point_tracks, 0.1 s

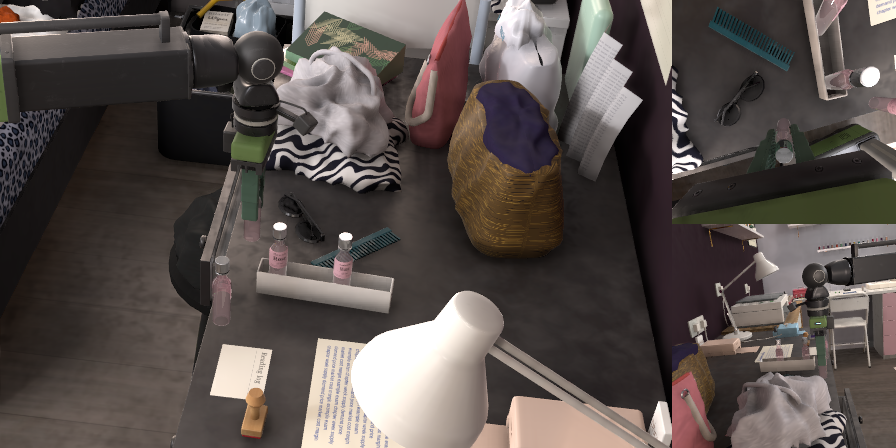R -128 -28 1720, -7 80 59, -16 58 -80, 25. Camera 1082, 7 -80 -60
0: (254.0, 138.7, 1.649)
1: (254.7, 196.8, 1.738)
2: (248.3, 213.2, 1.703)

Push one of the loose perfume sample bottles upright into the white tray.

0: (254.0, 123.3, 1.634)
1: (253.0, 187.0, 1.713)
2: (250.1, 194.4, 1.697)
